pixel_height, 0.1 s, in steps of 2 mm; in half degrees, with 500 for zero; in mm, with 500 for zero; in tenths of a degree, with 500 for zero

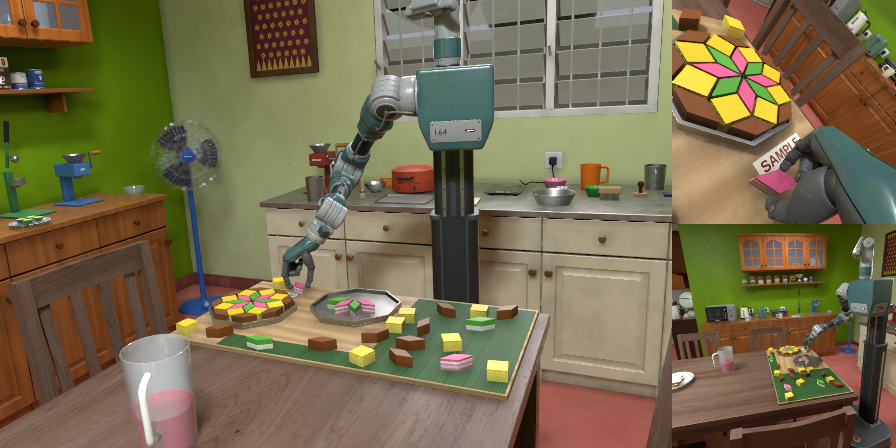R -138 516 1519, 0 100 0, -100 0 2, 19, tips 16 23 124, 15 71 125, 7 43 74, -10 41 66, -21 39 60. Base. Camera 1302, -1 22 97, 100 6 0

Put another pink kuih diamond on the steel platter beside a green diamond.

R298284391500501500495t500503500i500495500m500500500r500500500l500500500 B500500500
